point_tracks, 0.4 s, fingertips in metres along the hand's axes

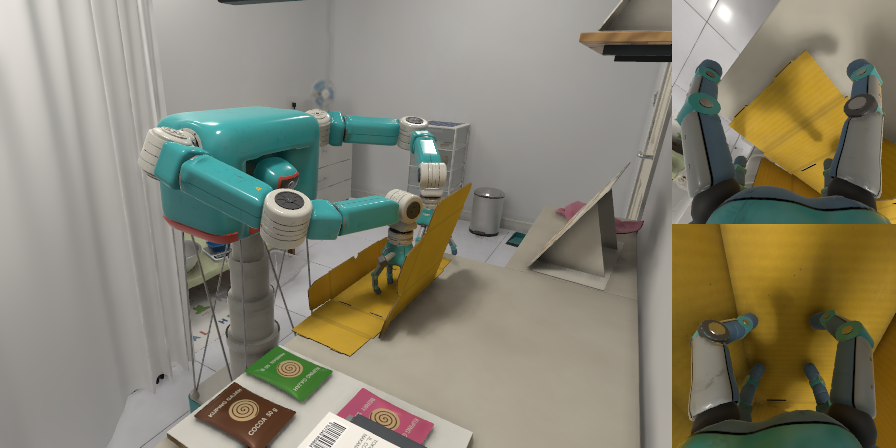R 149 159 1061, -2 94 35, -20 -34 92, 75, tips 0 -45 123, 44 0 123, 0 44 123, -44 0 123. L 263 65 1246, 1 92 39, 84 20 -50, 126, tips 0 81 118, 81 0 119, 0 -81 118, -85 0 116. Base. Camera 1327, 2 -94 -34
0: (398.8, 242.6, 1.019)
1: (401.9, 297.1, 1.017)
2: (389.1, 278.5, 1.104)
3 thumb: (0.000, -0.045, 0.123)
4 index: (0.044, 0.000, 0.123)
5 middle: (0.000, 0.044, 0.123)
6 ring: (-0.044, 0.000, 0.123)
10: (428.6, 206.5, 1.200)
11: (450.2, 251.2, 1.210)
12: (402.4, 239.8, 1.283)
13 thumb: (0.000, 0.081, 0.118)
14 index: (0.081, 0.000, 0.119)
15 middle: (0.000, -0.081, 0.118)
16 ring: (-0.085, 0.000, 0.116)
base: (0.000, 0.000, 0.000)

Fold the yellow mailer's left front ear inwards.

0: (398.2, 246.7, 1.021)
1: (401.4, 301.1, 1.019)
2: (388.6, 282.3, 1.106)
4 index: (0.040, 0.000, 0.124)
6 ring: (-0.044, 0.000, 0.124)
10: (411.2, 197.0, 1.267)
11: (433.1, 238.3, 1.281)
12: (391.4, 226.6, 1.366)
13 thumb: (0.000, 0.082, 0.118)
16 ring: (-0.082, 0.000, 0.118)
